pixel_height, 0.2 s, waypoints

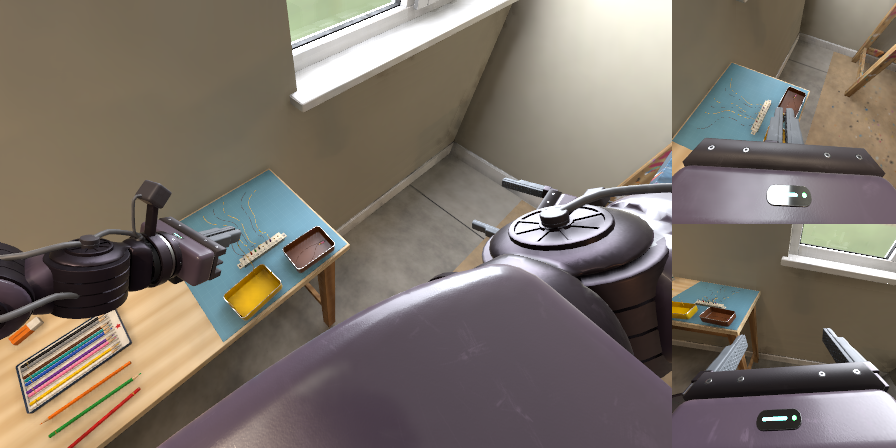R 322 464 357, -67 32 67, 64 -21 74, 110. L -180 417 256, 38 66 65, 87 0 -50, 3. Base. Camera 690, 0 83 55, 100 0 0

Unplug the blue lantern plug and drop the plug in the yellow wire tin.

R493203226500500500500 L233237264500500500497 B500500500
